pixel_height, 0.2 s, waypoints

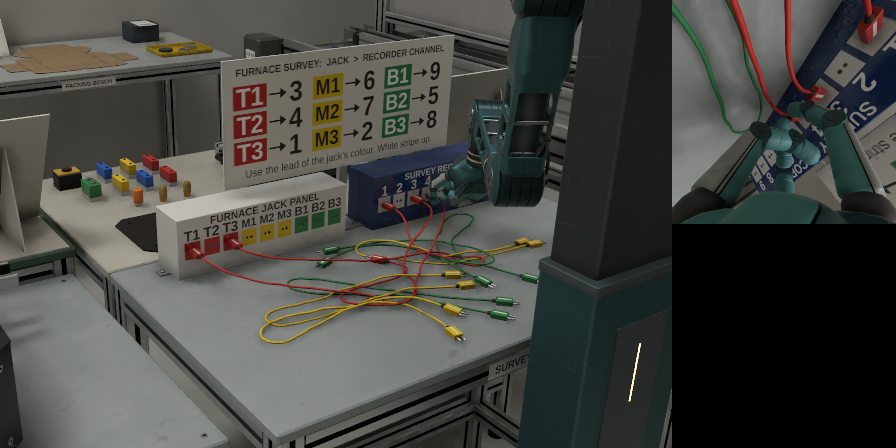R 248 674 1753, -40 72 56, -42 -69 59, 22, tips 0 30 107, 12 7 153, -12 7 152. Base. Camera 730, 1 39 92, 100 -3 0

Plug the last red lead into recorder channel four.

R440200056501500501499t500499497i501500500m500500501 B500500500
